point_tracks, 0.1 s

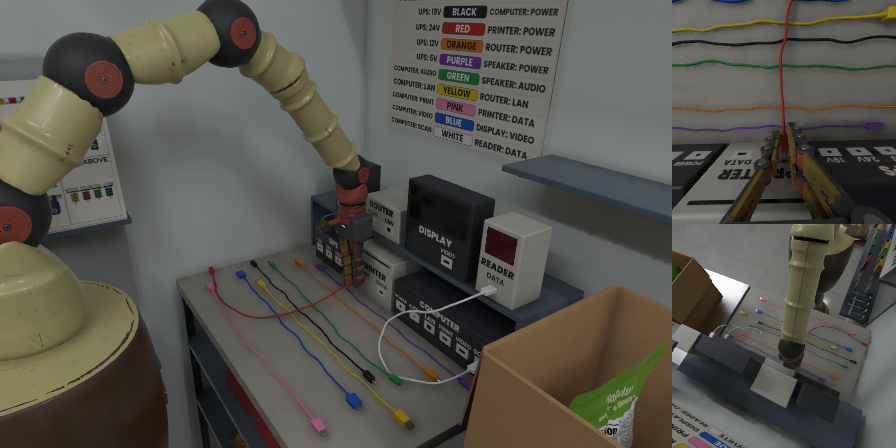R 46 134 1222, 4 90 42, -55 -33 77, 11. Base. Camera 660, 0 -92 -40
0: (352.2, 233.5, 1.171)
1: (357.2, 279.7, 1.210)
2: (350.0, 274.5, 1.234)
base: (0.000, 0.000, 0.000)

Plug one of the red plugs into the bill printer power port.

0: (357.3, 232.2, 1.177)
1: (361.4, 277.1, 1.220)
2: (356.7, 273.8, 1.236)
